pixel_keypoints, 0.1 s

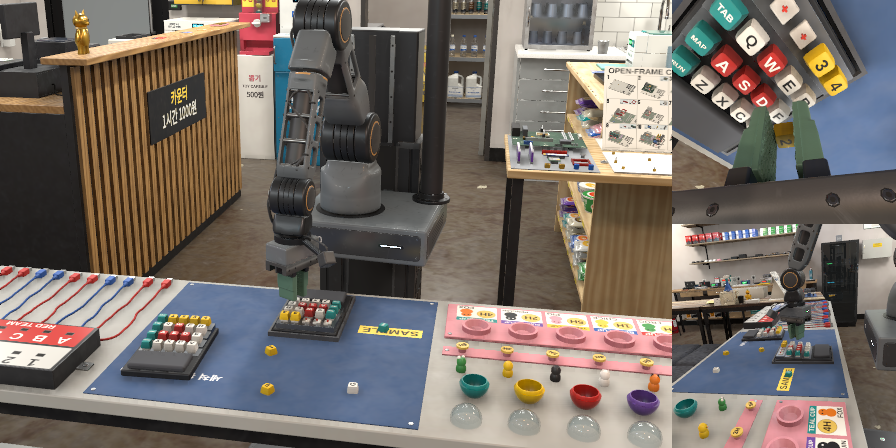R -83 128 1482, -1 95 31, -62 24 -75, 17. Base. Camera 651, 0 -95 -31

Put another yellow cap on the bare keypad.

R469518473473604474467614473 B500500500
